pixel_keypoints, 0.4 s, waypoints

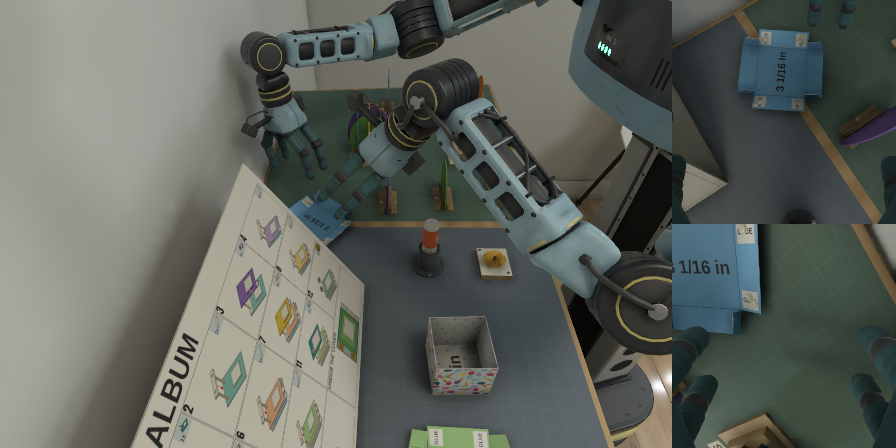R -80 -125 882, 21 77 60, -72 -29 63, 94, tips 19 -55 131, 19 55 131, -19 55 131, -19 -56 131. L 39 -73 692, -37 36 85, 62 -59 52, 112, tips 19 76 125, 19 -75 125, -19 -75 125, -19 75 125. Base. Camera 600, -8 -70 -71

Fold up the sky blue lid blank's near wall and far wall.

R443326500481417498441398502t500500500i500500500m500500500r500499500 L516404626511422603464483614t500500500i500499500m500499500r500501500 B500500500
